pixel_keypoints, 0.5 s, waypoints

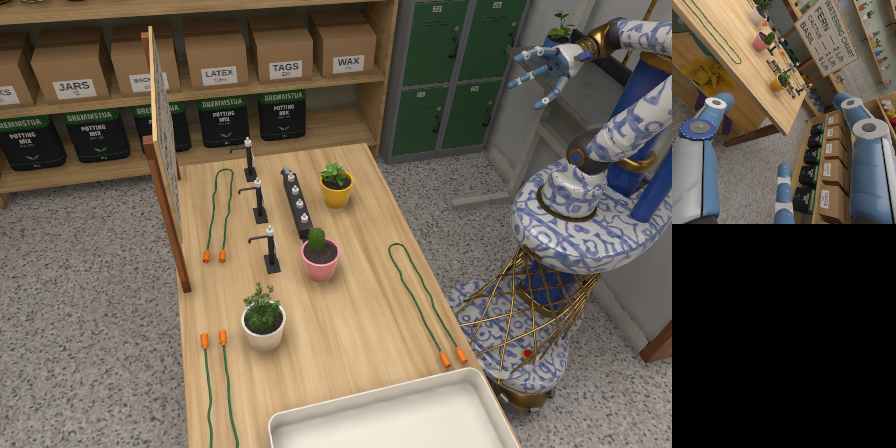R 470 -354 1268, -89 46 7, -42 -85 31, 124, tips 0 -71 150, 61 35 150, -61 35 150. Base. Camera 953, 5 -70 -71

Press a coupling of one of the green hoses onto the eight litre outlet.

R730253500694304509679271491t500531502i463479500m537479500
